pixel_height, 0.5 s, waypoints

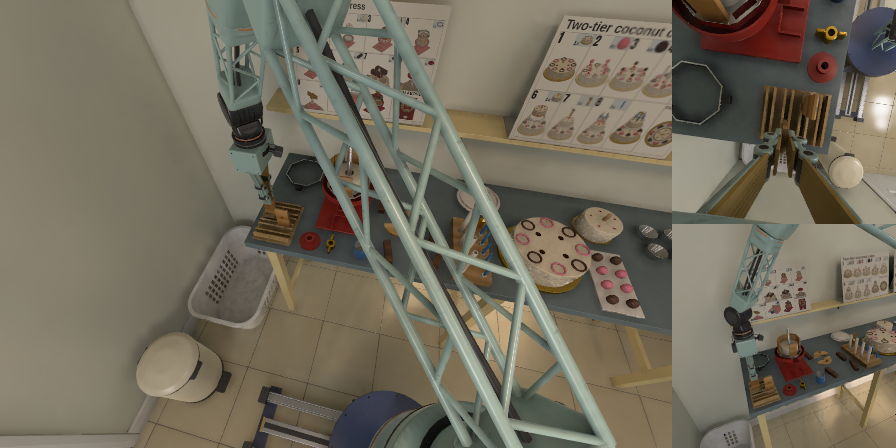R -237 732 653, 0 100 0, -23 0 -97, 9. Base. Camera 844, 0 81 59, 100 0 0

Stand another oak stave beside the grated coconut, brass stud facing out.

R267187152500501500491 B500500500
